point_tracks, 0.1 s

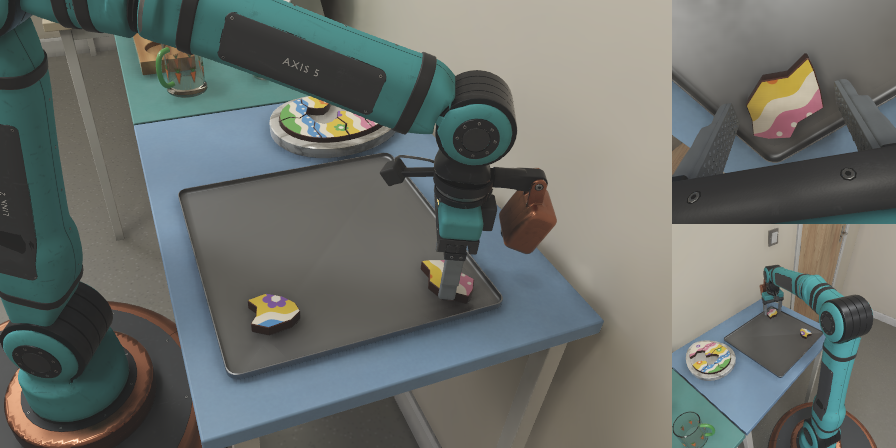R 146 56 808, -3 77 64, 9 -63 77, 79. Camera 589, 3 -77 -64
0: (459.1, 193.0, 0.731)
1: (446.8, 292.1, 0.770)
2: (443.0, 240.8, 0.846)

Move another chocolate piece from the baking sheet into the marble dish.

0: (457.9, 197.9, 0.736)
1: (445.8, 296.2, 0.774)
2: (442.1, 244.7, 0.850)
